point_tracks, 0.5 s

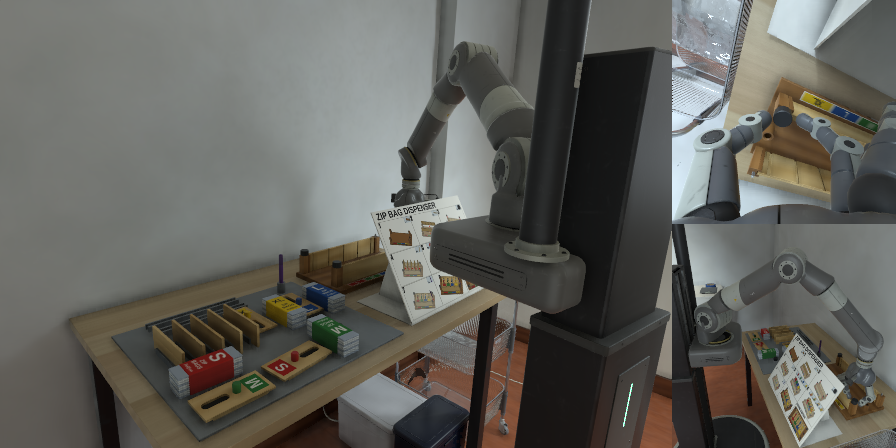R 248 49 1461, -2 97 24, -43 21 -88, 33, tips 0 -29 176, 30 124 158, 0 27 178, -30 124 157. Base. Camera 493, 2 -97 -24
0: (408.7, 203.1, 1.433)
1: (408.9, 235.4, 1.485)
2: (404.5, 239.0, 1.438)
3: (0.000, -0.029, 0.176)
4: (0.030, 0.124, 0.158)
5: (0.000, 0.027, 0.178)
6: (-0.030, 0.124, 0.157)
base: (0.000, 0.000, 0.000)

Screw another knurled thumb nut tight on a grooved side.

0: (408.8, 203.2, 1.433)
1: (408.5, 235.8, 1.481)
2: (405.1, 238.8, 1.442)
3: (0.000, -0.024, 0.176)
4: (0.030, 0.125, 0.157)
5: (0.000, 0.022, 0.178)
6: (-0.030, 0.125, 0.157)
